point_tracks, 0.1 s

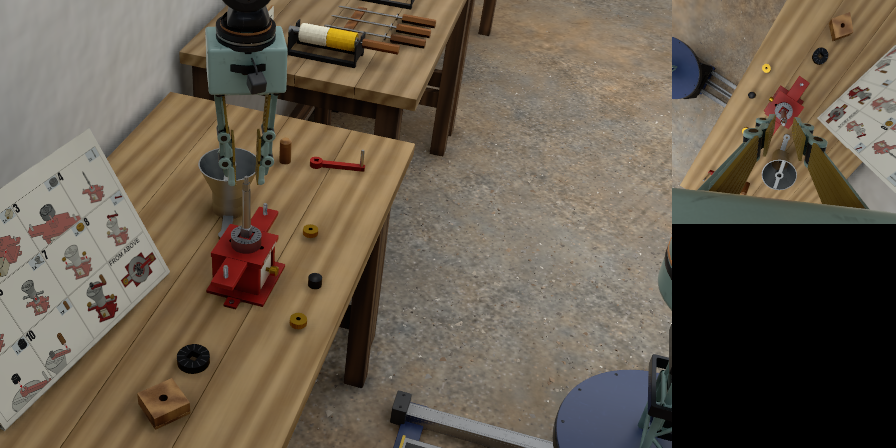R -151 -93 1459, -6 79 62, -98 5 -17, 34. Camera 1078, 6 -79 -61
0: (244.9, 105.2, 1.386)
1: (261.1, 166.8, 1.464)
2: (228.6, 168.0, 1.455)

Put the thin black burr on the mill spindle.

0: (237.3, 104.5, 1.353)
1: (258.3, 167.7, 1.431)
2: (217.6, 169.4, 1.420)
